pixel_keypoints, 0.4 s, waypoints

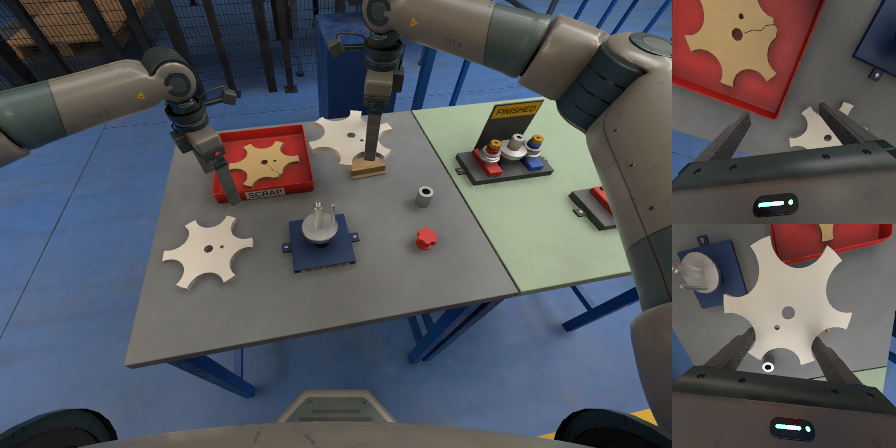R 84 -196 663, 0 59 81, 16 -80 58, 104. L -279 -99 694, 0 59 81, 65 61 -45, 128. Base. Head 0 53. Camera 1439, 0 -60 -80

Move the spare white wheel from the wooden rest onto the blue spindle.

R522306366530415386507365385 L329452386370541395342478407 B500500500 E502495
